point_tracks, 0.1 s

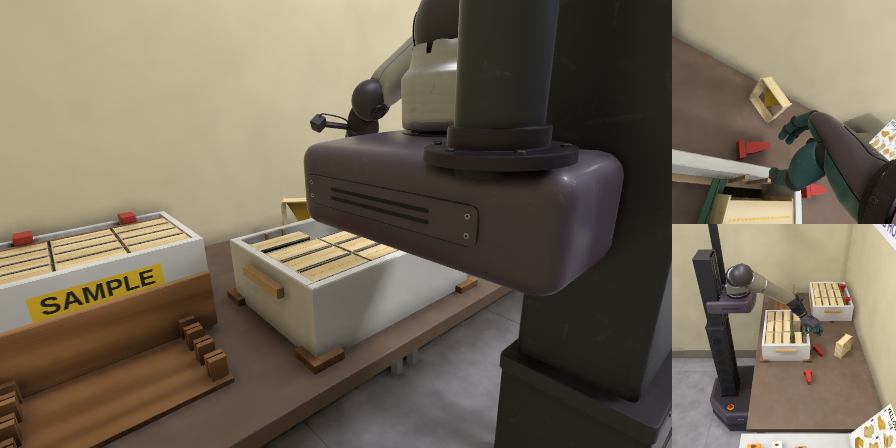R 19 -74 900, 3 94 33, -37 -30 88, 46, tips 15 16 124, 23 77 125, 6 78 125, -10 41 66, -22 39 60. Base. Camera 1145, -5 -95 -31
0: (341.5, 139.6, 0.860)
1: (348.7, 194.6, 0.870)
2: (337.6, 188.4, 0.929)
3: (0.015, 0.016, 0.124)
4: (0.023, 0.077, 0.125)
5: (0.006, 0.078, 0.125)
6: (-0.010, 0.041, 0.066)
7: (-0.022, 0.039, 0.060)
base: (0.000, 0.000, 0.000)

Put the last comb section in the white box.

0: (321.5, 138.1, 0.914)
1: (325.4, 190.3, 0.924)
2: (323.0, 183.8, 0.986)
4: (0.023, 0.078, 0.125)
7: (-0.021, 0.039, 0.060)
